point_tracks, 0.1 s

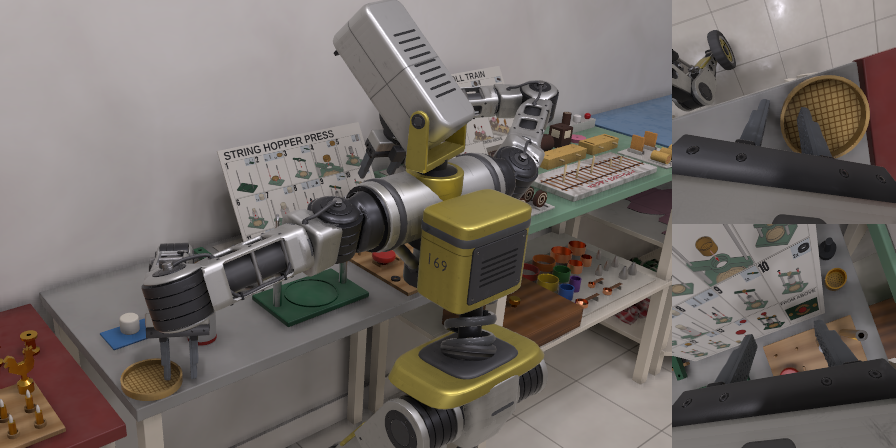R 99 -128 1853, -32 64 69, 86 -10 49, 72. L -284 270 1394, 1 99 17, -99 4 -14, 36. Base. Camera 854, 3 -91 -42
0: (394.5, 134.5, 1.770)
1: (359.8, 171.6, 1.830)
2: (391.7, 169.1, 1.876)
10: (176.5, 307.2, 1.373)
11: (164.0, 371.6, 1.390)
12: (195.2, 369.6, 1.398)
base: (0.000, 0.000, 0.000)

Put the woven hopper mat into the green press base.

0: (391.6, 126.6, 1.812)
1: (362.8, 162.7, 1.889)
2: (398.8, 165.0, 1.906)
